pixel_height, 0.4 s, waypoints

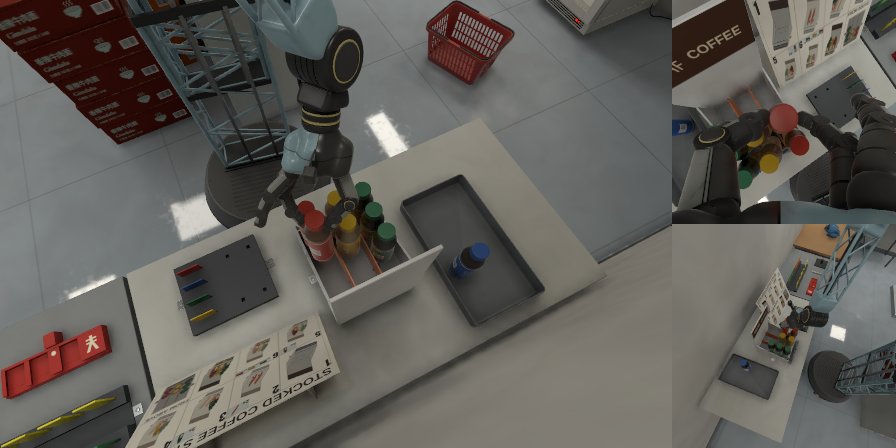R -65 588 254, -12 85 -52, -98 -3 18, 32, tips 0 -29 175, 30 95 176, 0 26 177, -30 100 175. Base. Camera 902, -4 93 38, 100 4 0

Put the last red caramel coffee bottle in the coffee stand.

R315217308500500500485t500520493m500472488r500500500 B500500500
